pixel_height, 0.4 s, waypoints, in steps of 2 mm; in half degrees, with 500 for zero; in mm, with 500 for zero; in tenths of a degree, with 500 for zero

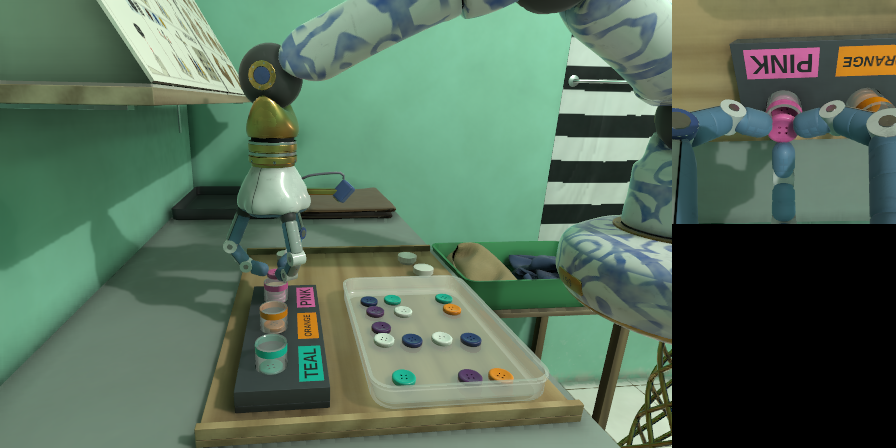R -77 225 515, 0 100 0, -44 0 -90, 19, tips 0 -18 132, 15 8 132, -15 8 132. Base. Camera 1092, 1 28 96, 100 -2 0

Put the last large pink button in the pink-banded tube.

R274279430500500500485t500502498i498498498m502498498
